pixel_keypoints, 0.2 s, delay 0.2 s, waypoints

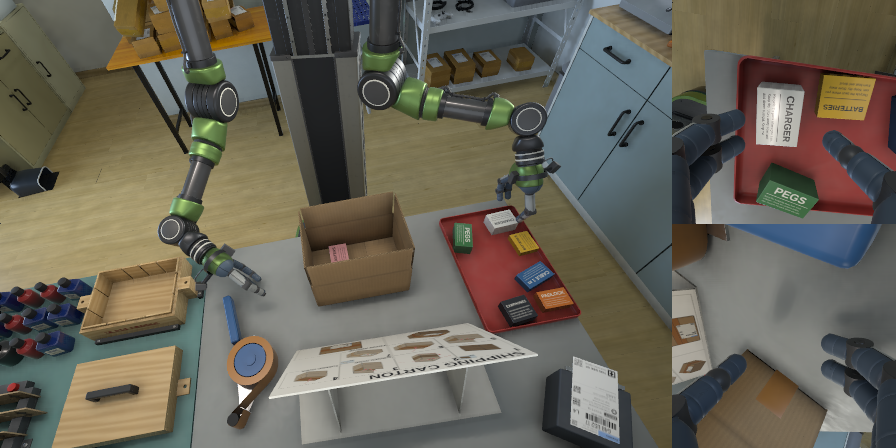R -207 161 882, 69 57 44, -42 -18 89, 60, tips 0 -40 146, 12 38 147, -12 38 146. L 469 -47 904, 10 61 79, 20 76 -61, 62, tips 0 40 145, 12 -39 147, -12 -39 146. Base. Camera 1611, -11 -60 -79

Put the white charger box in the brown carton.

R381554500423600496417582504t500499500i500501500 L688425506681488509667458503t500499500i500501500m500501500 B500501500
